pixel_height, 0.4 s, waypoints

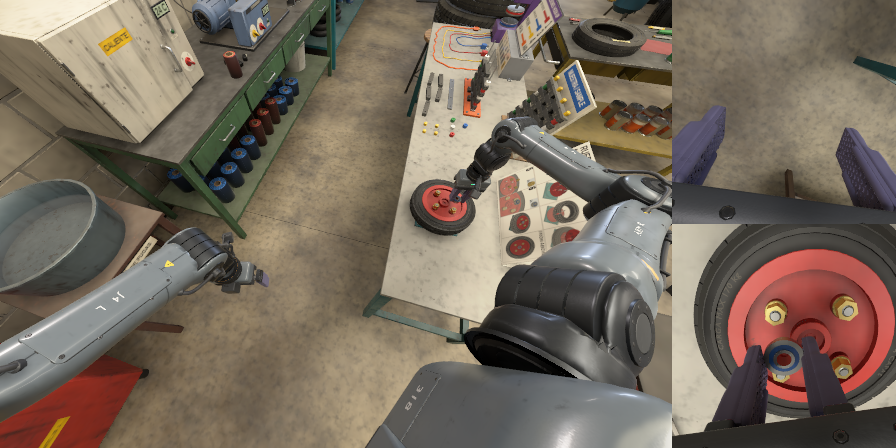R 453 688 481, 0 100 0, -98 0 19, 31. L -257 658 160, 3 100 3, 100 -3 2, 94. Base. Camera 818, 0 88 47, 100 0 0

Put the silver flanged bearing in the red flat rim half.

R447197107500485501469 L247281160 B500500500
